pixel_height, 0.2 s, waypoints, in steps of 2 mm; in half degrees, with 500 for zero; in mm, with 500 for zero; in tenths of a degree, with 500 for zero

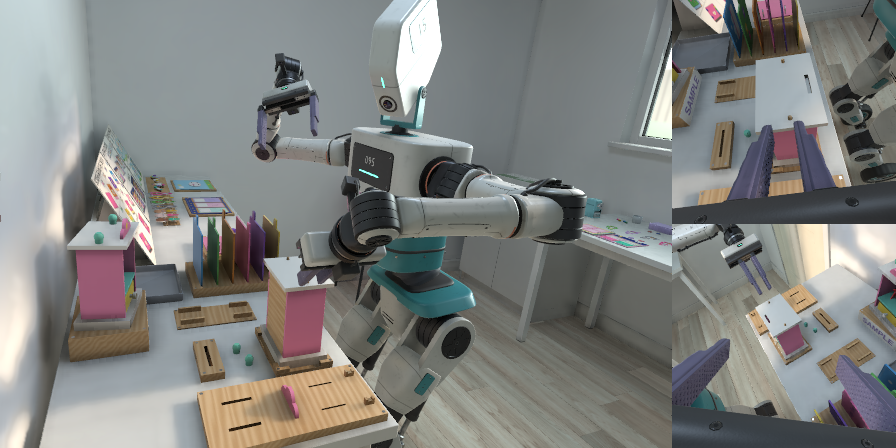R -110 127 1142, 11 64 -76, -92 35 16, 128. L -13 330 754, -31 66 69, 91 0 41, 25. Base. Camera 1305, 3 29 96, 100 -9 0

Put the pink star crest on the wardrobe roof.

R287136589 L310301472505501503495 B500500500
